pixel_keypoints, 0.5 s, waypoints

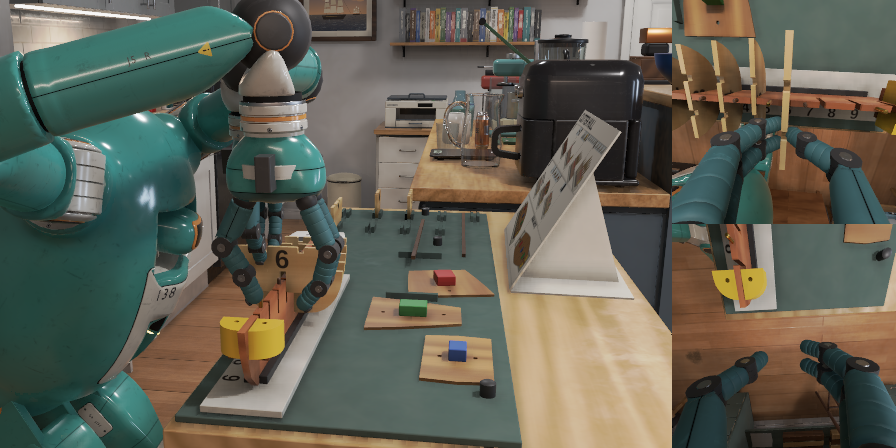R -52 62 692, 2 97 23, 99 2 -16, 34, tips 0 -26 145, 12 25 146, -12 25 147. L -95 33 945, 3 96 29, -17 29 -94, 1, tips 0 10 145, 12 -8 146, -12 -8 146. Base. Camera 384, 0 -97 -23

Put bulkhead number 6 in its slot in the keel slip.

R439409500418596499470598500t500500500i500500500m500500499 L419411502424550504427544500t500486493i500513494m500511495 B500500500
